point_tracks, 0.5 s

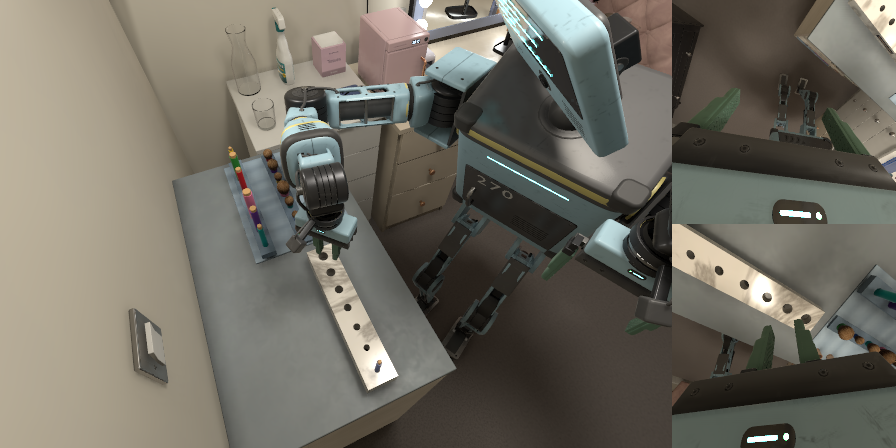R -17 57 751, 1 58 81, -91 -32 25, 28. L 367 105 502, 1 57 82, -73 -56 40, 110. Base. Camera 818, -1 -58 -82
0: (324.8, 216.4, 0.654)
1: (337.0, 253.5, 0.746)
2: (316.9, 245.9, 0.757)
10: (650.9, 254.4, 0.404)
11: (546.3, 268.7, 0.528)
12: (638.8, 326.9, 0.476)
base: (0.000, 0.000, 0.000)

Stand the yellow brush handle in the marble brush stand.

0: (295.4, 171.4, 0.713)
1: (310.1, 210.7, 0.805)
2: (291.9, 204.4, 0.817)
10: (650.9, 254.2, 0.404)
11: (546.3, 268.5, 0.528)
12: (638.9, 326.7, 0.476)
